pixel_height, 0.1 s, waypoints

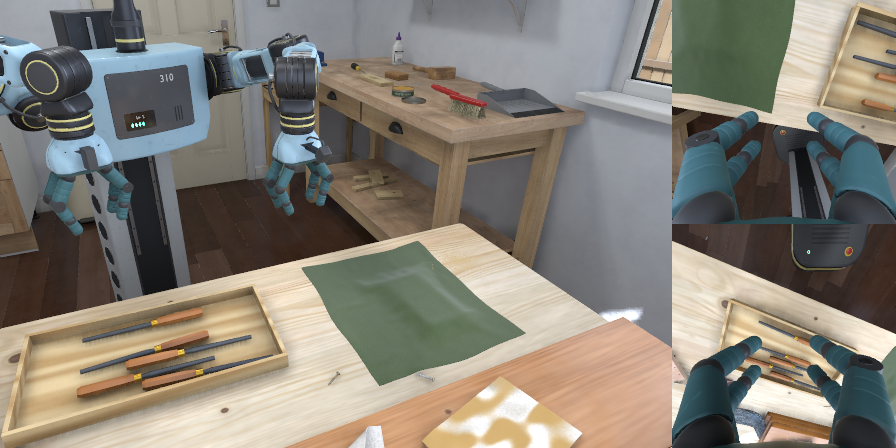R -384 340 666, 0 100 0, 69 0 72, 49, tips 19 -31 131, 19 35 131, -19 35 131, -19 -35 131. L -65 365 788, -1 100 1, -81 0 -58, 50, tips 19 32 131, 19 -34 132, -19 -35 132, -19 35 132. Base. Camera 561, 1 47 88, 100 -1 0

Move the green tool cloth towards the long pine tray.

R093214221500500500476t500510500i500485500m500485500r500515500 L298199195499498499476t500490500i500515500m500515500r500485500 B500500500
